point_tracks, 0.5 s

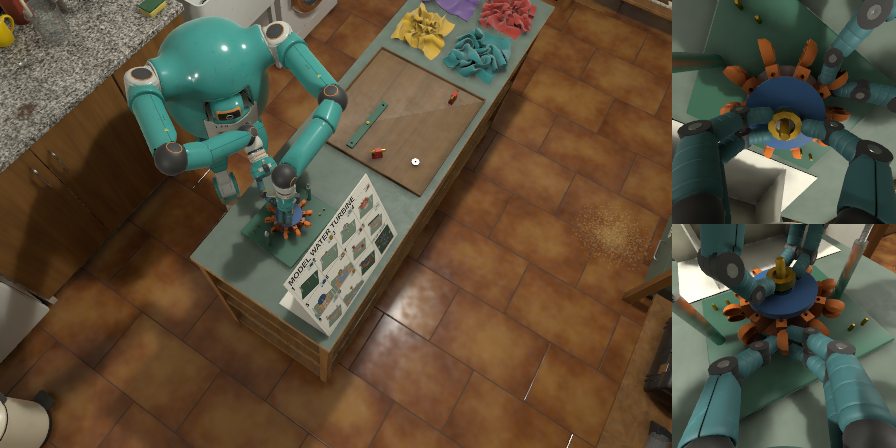R -195 -85 1649, 41 88 23, -86 46 -23, 6, tips 0 -13 146, 12 10 147, -12 10 146. L -157 -36 1602, -3 43 90, 12 -89 43, 26, tips 0 25 130, 12 -18 131, -12 -18 131. Base. Camera 1520, 2 -42 -91
0: (261.8, 165.8, 1.622)
1: (280.8, 196.3, 1.652)
2: (274.1, 199.7, 1.646)
3: (0.000, -0.013, 0.146)
4: (0.012, 0.010, 0.147)
5: (-0.012, 0.010, 0.146)
10: (285.3, 194.6, 1.494)
11: (288.6, 206.0, 1.612)
12: (286.3, 218.4, 1.592)
13: (0.000, 0.025, 0.130)
14: (0.012, -0.018, 0.131)
15: (-0.012, -0.018, 0.131)
base: (0.000, 0.000, 0.000)

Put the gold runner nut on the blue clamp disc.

0: (261.8, 165.7, 1.622)
1: (280.1, 196.6, 1.652)
2: (274.9, 199.2, 1.647)
3: (0.000, 0.001, 0.139)
4: (0.012, -0.001, 0.143)
5: (-0.012, 0.001, 0.143)
10: (284.9, 194.6, 1.493)
11: (283.6, 205.0, 1.612)
12: (290.9, 218.7, 1.592)
13: (0.000, 0.027, 0.130)
14: (0.012, -0.026, 0.130)
15: (-0.012, -0.026, 0.130)
